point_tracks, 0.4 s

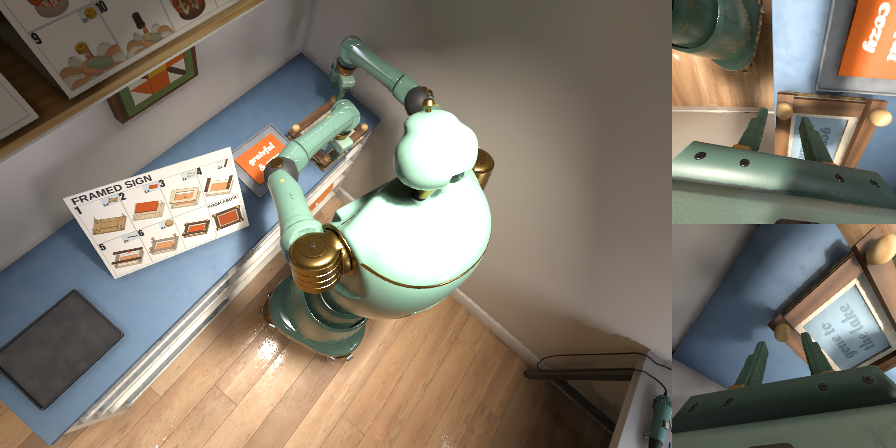R 2 -493 1427, -24 35 90, 31 91 -27, 47. L -21 -249 1323, -24 36 90, -61 -78 15, 45. Base. Camera 1986, 24 -35 -90
0: (343.8, 68.3, 1.319)
1: (332.8, 84.1, 1.436)
2: (338.3, 98.7, 1.418)
10: (337.2, 131.4, 1.214)
11: (323.2, 144.3, 1.327)
12: (334.6, 158.3, 1.318)
base: (0.000, 0.000, 0.000)

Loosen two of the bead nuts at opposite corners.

0: (342.1, 73.2, 1.341)
1: (331.3, 88.3, 1.458)
2: (336.8, 102.8, 1.440)
10: (335.8, 135.3, 1.237)
11: (322.0, 147.4, 1.351)
12: (333.1, 161.3, 1.341)
